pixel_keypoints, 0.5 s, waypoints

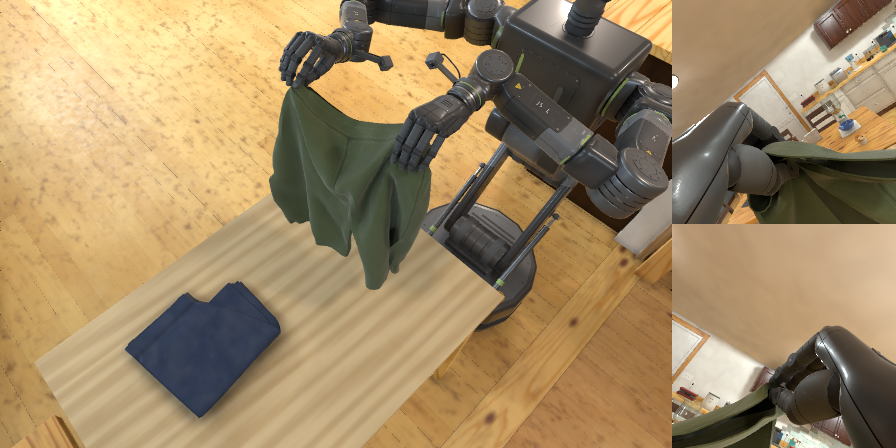R -76 -274 934, -58 80 -17, -17 -33 -93, 0, tips 17 38 124, 22 52 126, 4 48 126, -12 47 122, -27 49 110. L 116 -118 868, -49 79 37, 53 -6 84, 0, tips 16 -40 125, 21 -54 126, 3 -49 126, -12 -47 121, -28 -49 109. Base. Camera 1965, -1 -53 -85

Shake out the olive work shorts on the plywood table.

R500233452463313477459306477t505539476i496473486m501487492r500500500l500500500 L611345471574434469569433468t505456473i497527486m503513492r500499500l500500500 B500500500
